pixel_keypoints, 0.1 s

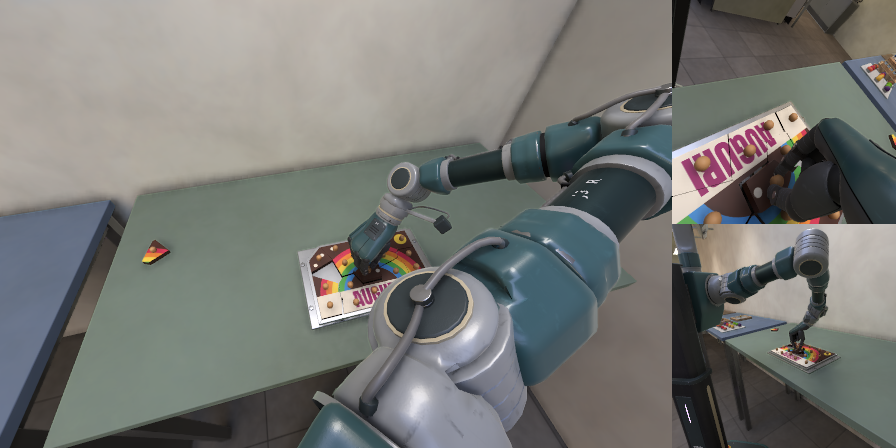R 77 105 614, -2 66 75, -76 48 -44, 3, tips 16 33 125, 17 57 126, 7 44 64, -10 42 58, -21 41 52. Base. Head -55 49. Camera 582, 0 -66 -75

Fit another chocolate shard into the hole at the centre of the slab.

R539519506533563503529568508t501509498i501492497m500500500r500500500l500500500 B500500500
